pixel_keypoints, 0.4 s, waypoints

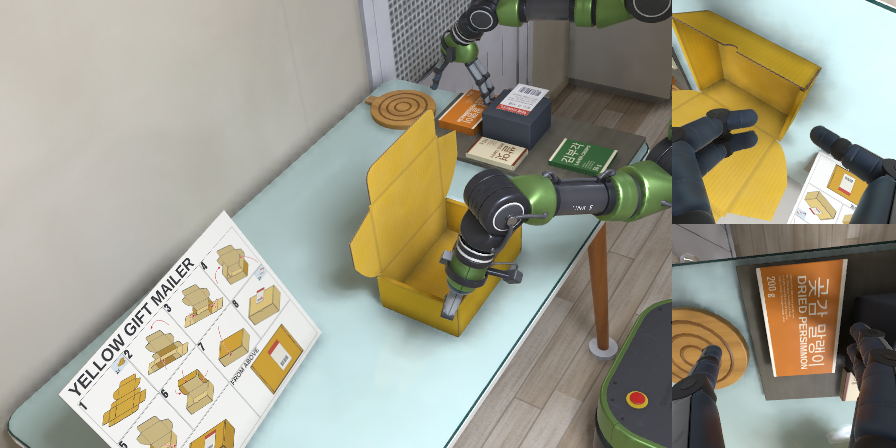R 299 -319 1898, 14 75 65, 80 30 -52, 126, tips 0 -75 146, 12 74 147, -12 74 147. L 198 97 1334, -4 29 96, -32 90 -29, 47, tips 0 33 129, 12 -32 131, -12 -32 131. Base. Camera 1114, -14 -75 -65

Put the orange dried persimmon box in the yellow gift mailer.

R625259514601315513654335513t500500500i500500500m500500500 L630559500610615499621556500t500500500i500500500m500500500 B500500500
